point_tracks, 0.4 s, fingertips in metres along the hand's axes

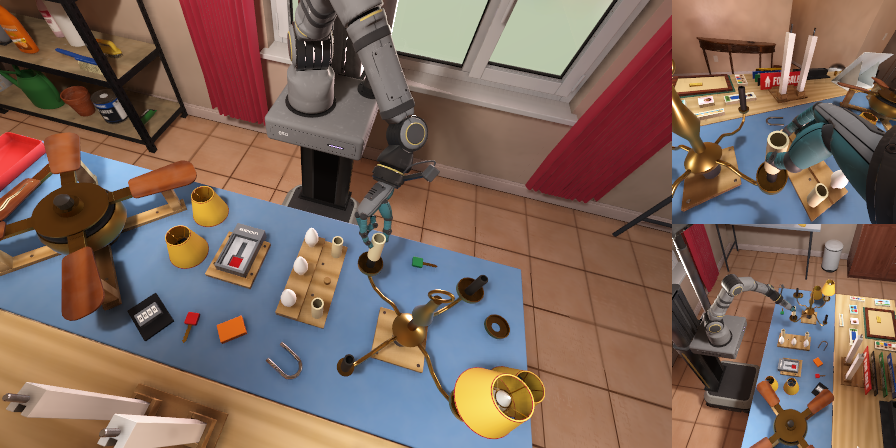R 84 33 627, 20 90 39, -90 32 -29, 12, tips 13 22 104, 13 56 105, 6 38 53. Base. Camera 1511, 6 -55 -83
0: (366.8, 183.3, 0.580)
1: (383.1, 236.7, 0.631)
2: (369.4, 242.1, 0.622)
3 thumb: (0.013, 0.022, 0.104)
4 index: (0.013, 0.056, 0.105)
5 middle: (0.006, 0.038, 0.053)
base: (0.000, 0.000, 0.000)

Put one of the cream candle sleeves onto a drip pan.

0: (365.6, 196.2, 0.609)
1: (377.9, 246.9, 0.660)
2: (369.9, 250.2, 0.655)
3 thumb: (0.014, 0.035, 0.101)
4 index: (0.015, 0.043, 0.101)
5 middle: (0.006, 0.037, 0.053)
